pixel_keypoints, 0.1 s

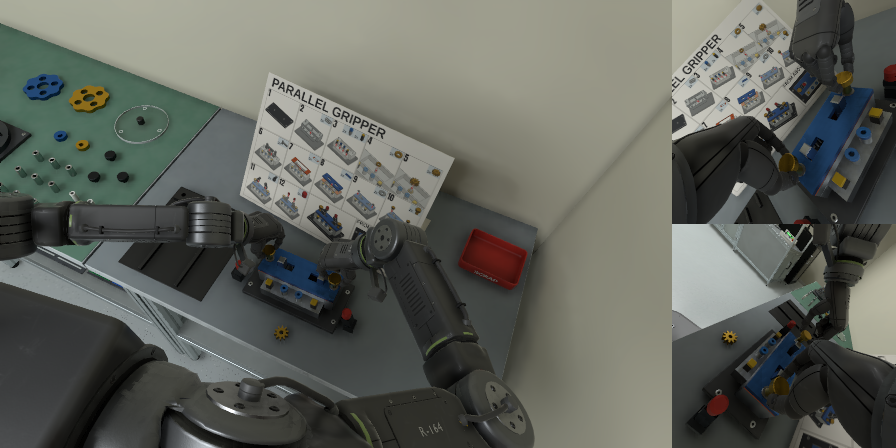R -2 106 858, -3 55 84, -94 -30 16, 11, tips 14 23 104, 12 56 105, 6 37 53, -8 35 47, -18 35 43. L -133 53 882, -6 56 83, -70 57 -43, 10, tips 11 -24 104, 14 -57 105, 6 -38 52, -8 -35 47, -18 -35 43. Base. Camera 876, 6 -54 -84

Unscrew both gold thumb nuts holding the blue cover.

R502533498504580502492577496t499500500i500500500m500500500r500500501l500500501 L428486498430542501435531497t499499500i500500500m500500501r500501501l500500500 B500500500
